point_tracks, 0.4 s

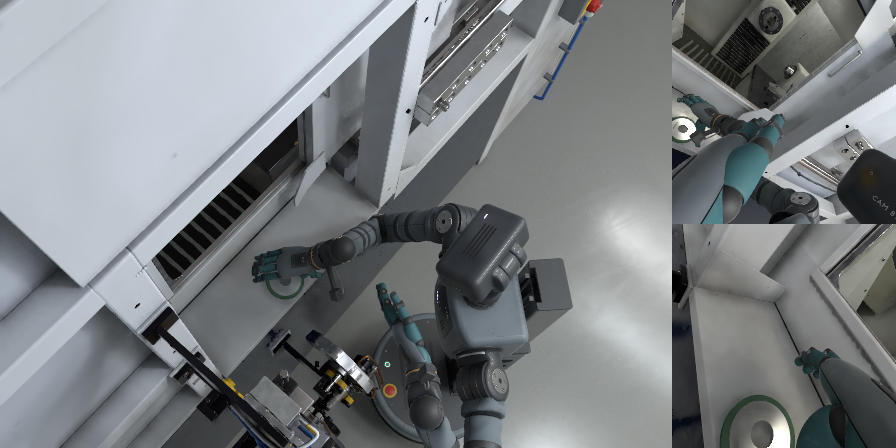R -124 136 1780, -20 31 93, -98 3 -22, 96, tips 15 -34 109, 21 128 109, 4 127 111, -12 128 107, -30 123 86. L 186 156 1399, 56 -70 45, 83 42 -37, 30, tips 55 -104 74, 26 -143 97, 5 -153 102, -17 -145 98, -40 -123 85. Camera 2664, 2 -38 -93
0: (292.8, 264.7, 1.668)
1: (308.5, 275.7, 1.793)
2: (263.1, 277.6, 1.767)
3: (0.015, -0.034, 0.109)
4: (0.021, 0.128, 0.109)
5: (0.004, 0.127, 0.111)
6: (-0.012, 0.128, 0.107)
7: (-0.030, 0.123, 0.086)
10: (397.3, 348.5, 1.344)
11: (439.4, 307.4, 1.390)
12: (417.6, 295.9, 1.408)
13: (0.055, -0.104, 0.074)
14: (0.026, -0.143, 0.097)
15: (0.005, -0.153, 0.102)
16: (-0.017, -0.145, 0.098)
17: (-0.040, -0.123, 0.085)

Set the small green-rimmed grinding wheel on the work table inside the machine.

0: (291.3, 268.1, 1.710)
1: (307.2, 278.4, 1.834)
2: (262.8, 281.4, 1.809)
3: (0.015, -0.029, 0.113)
4: (0.021, 0.120, 0.115)
5: (0.004, 0.120, 0.117)
6: (-0.012, 0.120, 0.114)
7: (-0.028, 0.116, 0.093)
10: (397.4, 348.2, 1.344)
11: (439.5, 307.2, 1.390)
12: (417.6, 295.6, 1.408)
13: (0.056, -0.103, 0.074)
15: (0.004, -0.153, 0.102)
16: (-0.018, -0.145, 0.098)
17: (-0.041, -0.123, 0.085)
